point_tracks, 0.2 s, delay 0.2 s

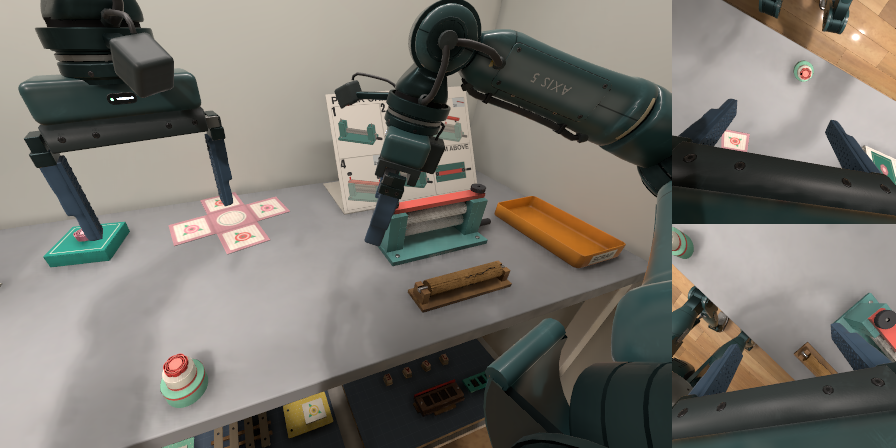R 61 -18 409, -21 79 57, 22 -53 82, 110. L -174 -17 296, 0 84 55, -84 29 -45, 110. Base. Camera 397, 0 -84 -55
0: (409.1, 125.5, 0.341)
1: (373.5, 236.4, 0.356)
2: (382.7, 189.5, 0.462)
10: (113.8, 74.2, 0.230)
11: (84.1, 225.5, 0.267)
12: (227.7, 190.6, 0.326)
base: (0.000, 0.000, 0.000)

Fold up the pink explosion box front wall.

0: (409.1, 125.4, 0.340)
1: (373.5, 236.4, 0.356)
2: (382.7, 189.5, 0.462)
10: (113.5, 74.2, 0.230)
11: (83.9, 225.6, 0.267)
12: (227.6, 190.7, 0.325)
base: (0.001, -0.033, -0.002)
